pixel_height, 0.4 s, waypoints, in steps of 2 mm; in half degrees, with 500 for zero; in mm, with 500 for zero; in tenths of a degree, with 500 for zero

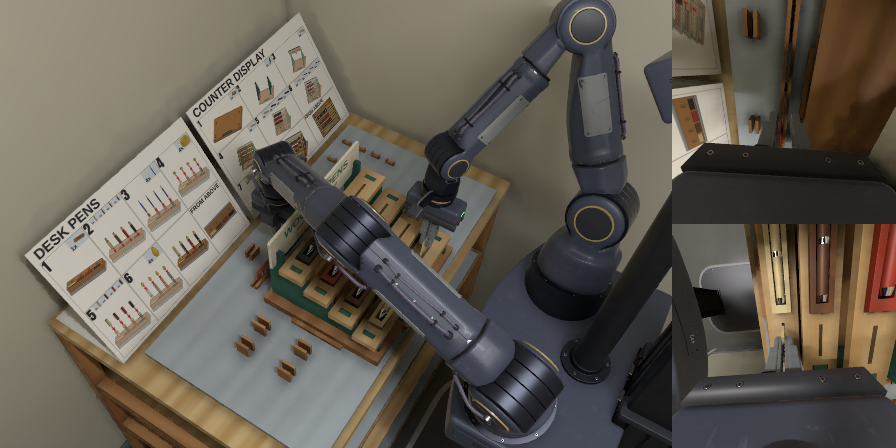R 194 1112 822, -7 99 -11, -84 0 54, 3. L -108 1154 867, 0 100 0, 84 0 -54, 18. Base. Camera 2058, 0 79 61, 100 -1 0

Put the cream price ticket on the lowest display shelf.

R426239472499500500497 L282234450 B500500500
